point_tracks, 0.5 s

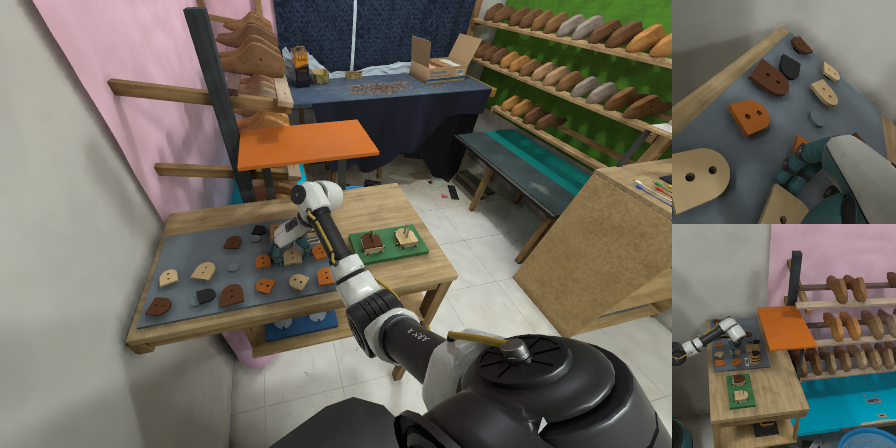R -125 99 762, 0 72 69, -97 15 -16, 58, tips 15 10 124, 24 83 125, 7 83 126, -10 40 66, -21 39 59. Base. Head -31 44. Camera 624, 0 -72 -69
0: (285.9, 227.9, 0.679)
1: (304.8, 255.2, 0.768)
2: (277.5, 260.0, 0.755)
3: (0.015, 0.010, 0.124)
4: (0.024, 0.083, 0.125)
5: (0.007, 0.083, 0.126)
6: (-0.010, 0.040, 0.066)
7: (-0.021, 0.039, 0.059)
base: (0.000, 0.000, 0.000)
head: (-0.549, 0.760)

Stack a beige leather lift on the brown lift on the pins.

0: (285.9, 227.9, 0.678)
1: (300.6, 256.0, 0.766)
2: (281.9, 259.2, 0.757)
3: (0.016, 0.025, 0.124)
4: (0.023, 0.075, 0.126)
5: (0.007, 0.075, 0.125)
6: (-0.010, 0.040, 0.063)
7: (-0.020, 0.039, 0.056)
